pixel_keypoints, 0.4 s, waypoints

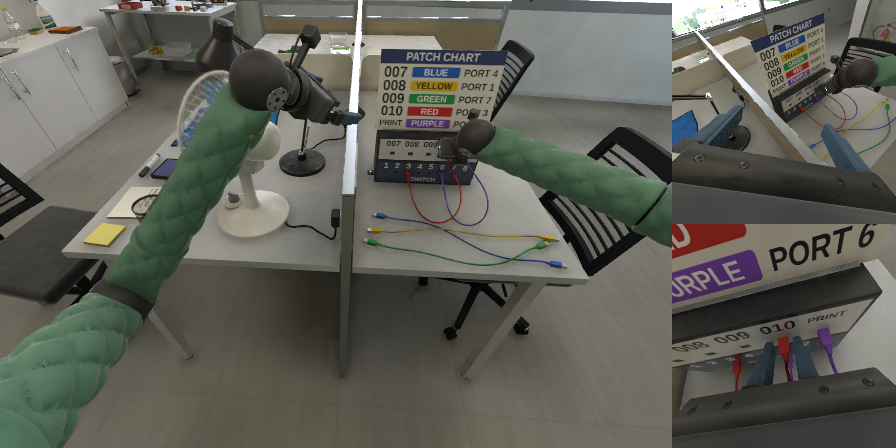R 344 -209 944, 5 -3 100, 100 5 -5, 26. L -1 -252 628, 53 -21 82, 65 72 -24, 110. Base. Camera 626, 0 -72 -69

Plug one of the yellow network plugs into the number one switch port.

R635387395601402402617399413 L461301499 B500500500
